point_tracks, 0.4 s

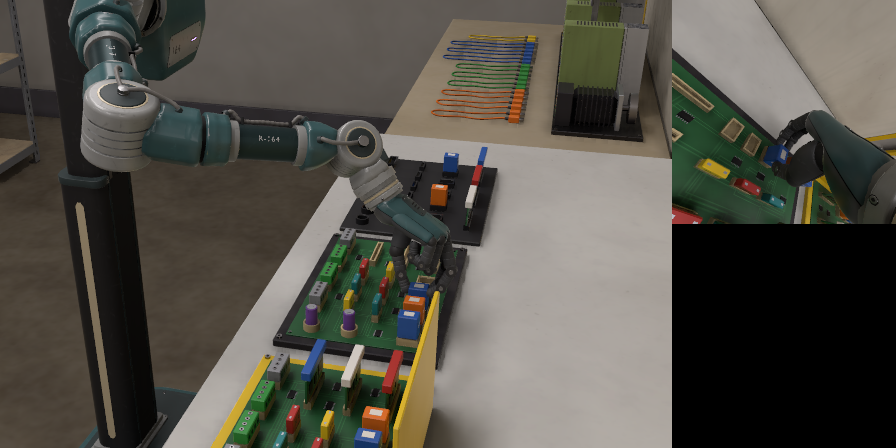R 123 90 1270, -3 97 22, 97 8 -24, 22, tips 14 27 124, 24 64 125, 6 64 125, -10 43 56, -22 41 51. Base. Camera 697, 0 -90 -44
0: (423.6, 203.7, 1.244)
1: (405.0, 283.2, 1.275)
2: (434.0, 286.1, 1.265)
3: (0.014, 0.027, 0.124)
4: (0.024, 0.064, 0.125)
5: (0.006, 0.064, 0.125)
6: (-0.010, 0.043, 0.056)
7: (-0.022, 0.041, 0.051)
base: (0.000, 0.000, 0.000)

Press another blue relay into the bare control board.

0: (423.2, 202.7, 1.244)
1: (409.1, 282.6, 1.274)
2: (429.4, 284.6, 1.267)
3: (0.014, 0.026, 0.124)
4: (0.023, 0.065, 0.125)
5: (0.005, 0.064, 0.125)
6: (-0.010, 0.042, 0.056)
7: (-0.021, 0.041, 0.051)
base: (0.000, 0.000, -0.001)
